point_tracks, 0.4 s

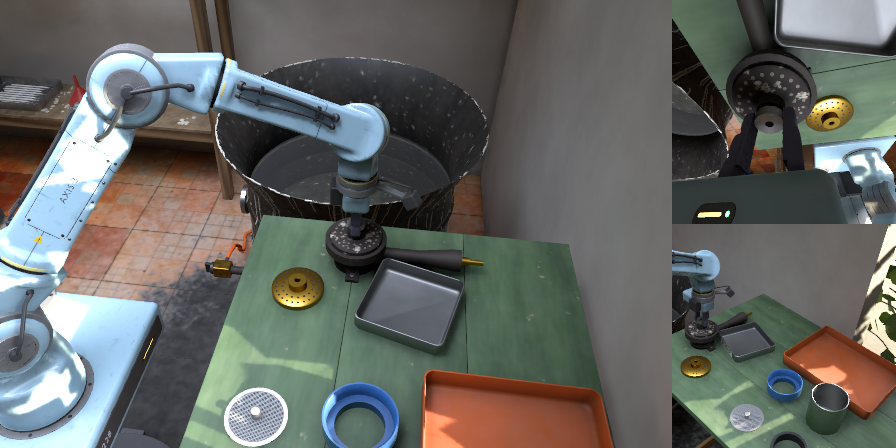R 34 6 983, 0 75 67, -10 66 -74, 29. Camera 759, 0 -74 -67
0: (356.9, 170.2, 0.903)
1: (355.9, 217.0, 1.001)
2: (353.7, 235.9, 0.965)

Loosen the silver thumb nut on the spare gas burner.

0: (358.1, 170.1, 0.903)
1: (355.6, 222.4, 0.990)
2: (356.4, 230.1, 0.976)
